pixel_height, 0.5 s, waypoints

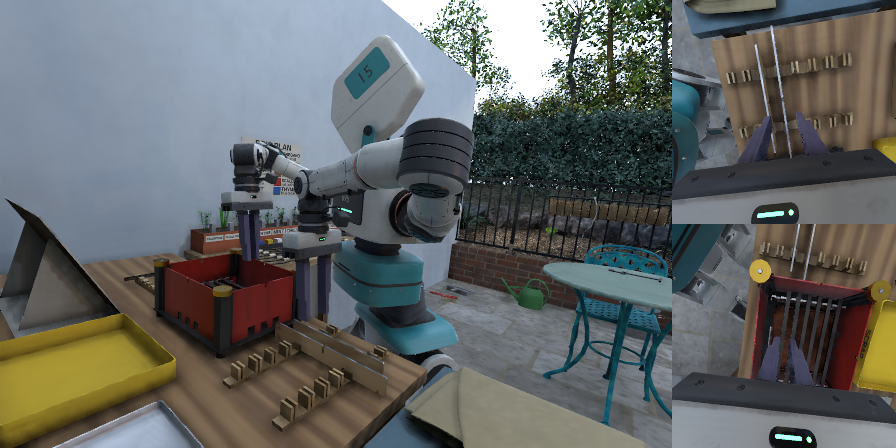R -207 221 843, 11 99 -9, -62 0 -78, 16. L -25 279 652, 8 99 -7, -65 0 -76, 45. Base. Camera 387, 1 14 99, 100 -7 0

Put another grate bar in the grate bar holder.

R249288073500500500500 L313310108 B500500500
